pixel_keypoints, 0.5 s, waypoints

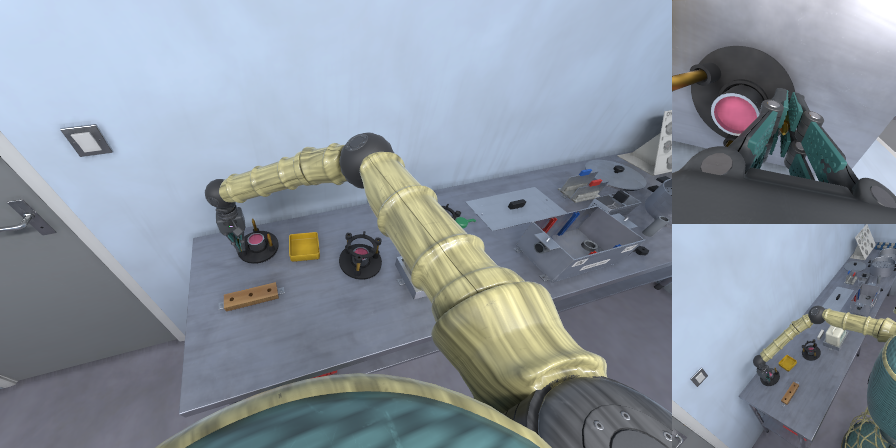R -343 70 1015, 0 70 72, -96 21 -20, 4. Base. Head -20 46. Camera 846, 0 -70 -71

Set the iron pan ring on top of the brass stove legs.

R395492500412524504395531497 B500500500
